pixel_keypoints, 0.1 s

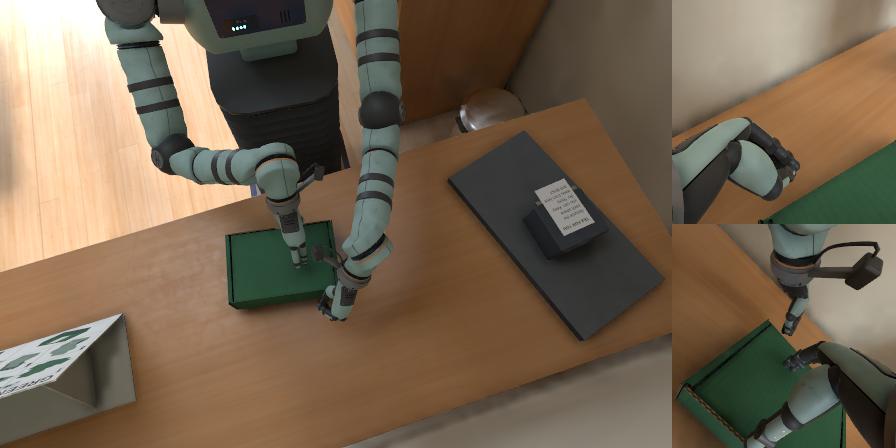R -78 37 926, 2 28 96, 15 95 -28, 81, tips 13 -11 103, 18 85 105, 4 90 106. L -28 171 907, -49 21 85, -12 -98 17, 0, tips 11 -35 99, 18 -38 104, 3 -39 104. Base. Camera 983, -3 -34 -94

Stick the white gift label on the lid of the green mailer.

R456500499460490499466557499t500500500i500503499m499500499 L516616499485611500487630499t500509502i501496502m500498501 B500500500
